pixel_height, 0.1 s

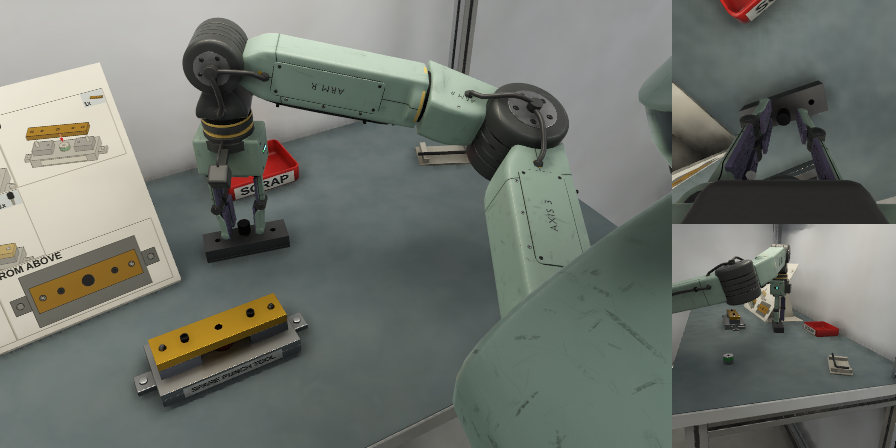R -143 536 659, 0 100 1, 100 0 -7, 32. Base. Camera 587, -2 64 77, 100 2 0

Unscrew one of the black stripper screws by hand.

R242217053
